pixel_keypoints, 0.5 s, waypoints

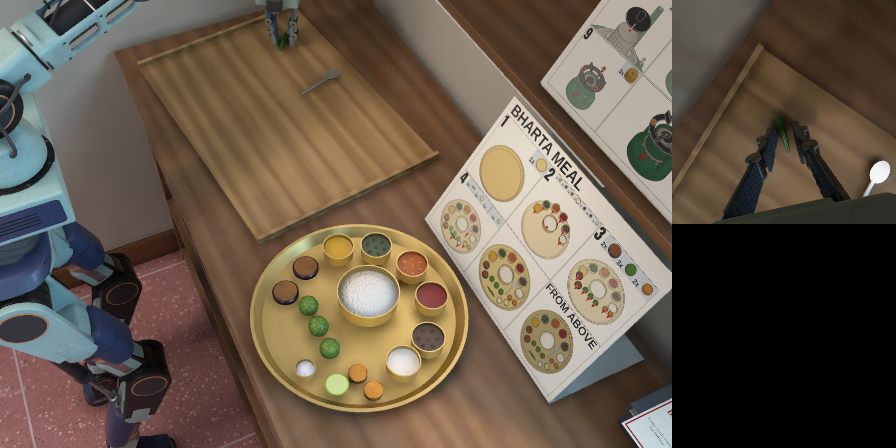R -123 -439 1768, 2 47 88, 99 13 -9, 27. Base. Camera 1151, -1 -62 -79

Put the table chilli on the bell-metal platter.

R443164500441218500453221501 B500500500
